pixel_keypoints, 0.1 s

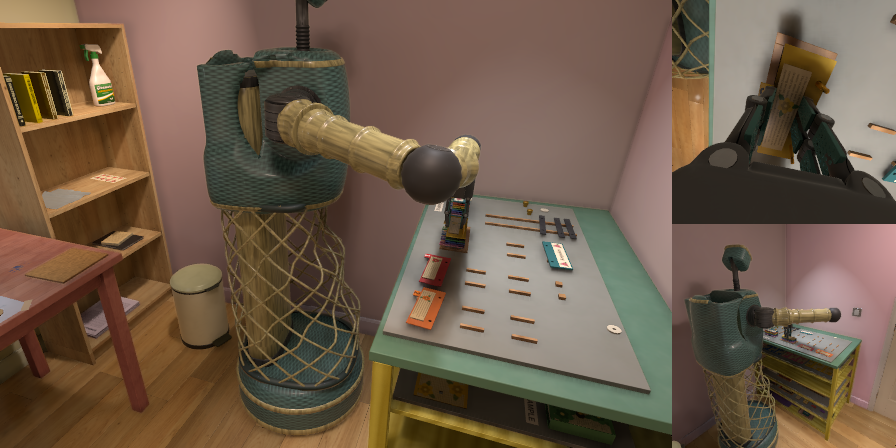R 383 -13 1327, 0 90 43, 95 14 -29, 31. Base. Camera 632, 0 -90 -43

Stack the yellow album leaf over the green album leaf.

R623441501610493500624495502 B500500500
